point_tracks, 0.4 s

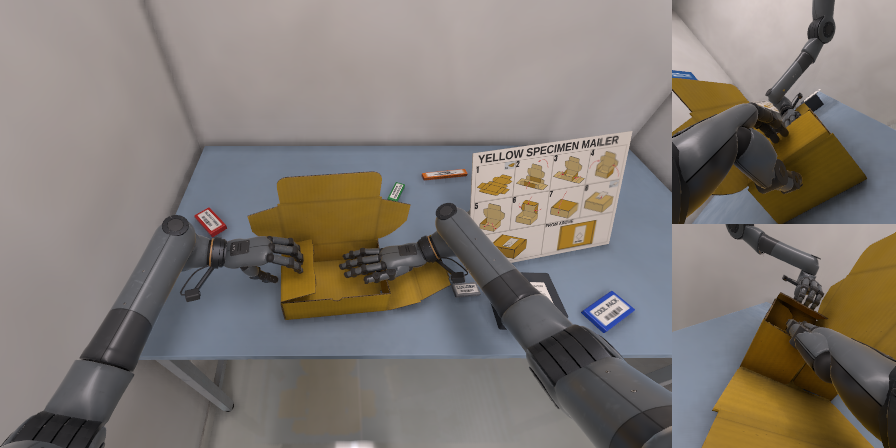R 108 151 794, -37 73 58, -93 -28 -24, 27, tips 53 105 74, 33 143 96, 6 153 102, -22 146 93. L -115 108 722, 58 47 66, -80 45 39, 58, tips 17 -9 124, 27 -84 124, 6 -84 124, -16 -84 121. Base. Head 0 50. Camera 1493, 0 -65 -76
0: (402.3, 251.2, 0.725)
1: (386.9, 286.3, 0.799)
2: (370.0, 281.8, 0.789)
3: (0.053, 0.105, 0.074)
4: (0.033, 0.143, 0.096)
5: (0.006, 0.153, 0.102)
6: (-0.022, 0.146, 0.093)
10: (242.7, 249.1, 0.642)
11: (271.4, 277.8, 0.737)
12: (297.1, 264.0, 0.707)
13: (0.017, -0.009, 0.124)
14: (0.027, -0.084, 0.124)
15: (0.006, -0.084, 0.124)
16: (-0.016, -0.084, 0.121)
base: (0.000, 0.000, 0.000)
head: (0.001, 0.872)

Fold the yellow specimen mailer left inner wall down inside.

0: (402.0, 253.7, 0.732)
1: (387.0, 288.6, 0.806)
2: (370.2, 284.1, 0.795)
3: (0.051, 0.105, 0.074)
6: (-0.022, 0.144, 0.097)
10: (263.5, 245.1, 0.655)
11: (275.7, 276.7, 0.752)
12: (305.7, 267.4, 0.736)
13: (0.018, -0.009, 0.123)
